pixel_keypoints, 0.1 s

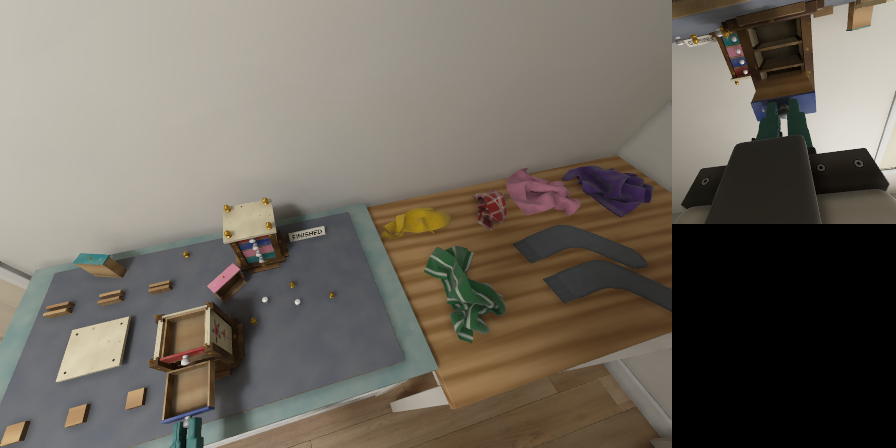R -252 348 444, -26 -77 59, -97 21 -15, 13. Base. Camera 679, 0 -60 -80

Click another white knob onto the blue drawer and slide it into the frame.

R348898524360788517348794521 B500500500
